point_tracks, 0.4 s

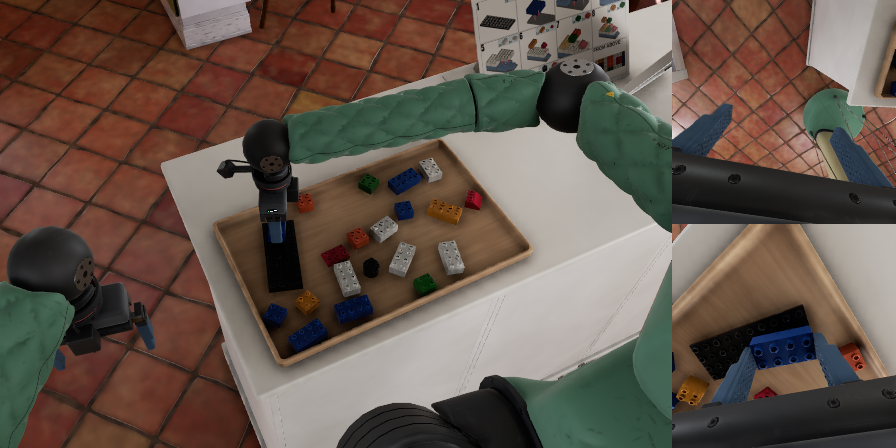R -113 -4 1225, -1 60 80, -3 -80 60, 62. L -316 172 872, -1 60 80, 97 -20 16, 110. Base. Camera 1033, 1 -60 -80
0: (271.8, 180.0, 1.129)
1: (275.5, 238.5, 1.200)
2: (276.5, 204.3, 1.250)
10: (75.7, 304.7, 0.776)
11: (151.7, 337.8, 0.883)
12: (54.2, 359.8, 0.862)
base: (0.000, 0.000, 0.000)

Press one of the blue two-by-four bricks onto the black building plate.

0: (264.8, 182.1, 1.135)
1: (271.4, 237.7, 1.209)
2: (267.8, 208.2, 1.252)
10: (76.0, 304.8, 0.776)
11: (151.9, 337.8, 0.883)
12: (54.4, 359.8, 0.862)
